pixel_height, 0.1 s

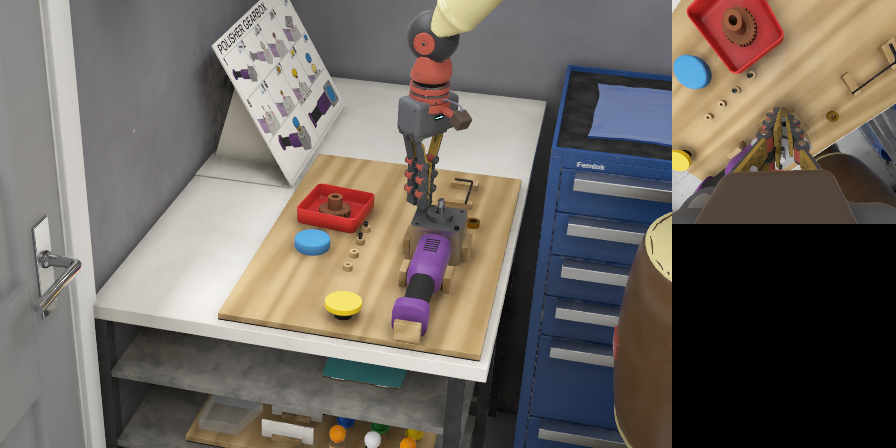R 166 849 1674, 0 100 0, 79 0 62, 6. Base. Camera 943, 1 48 88, 100 -2 0

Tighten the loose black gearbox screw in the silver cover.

R423194095500560500494 B500500500
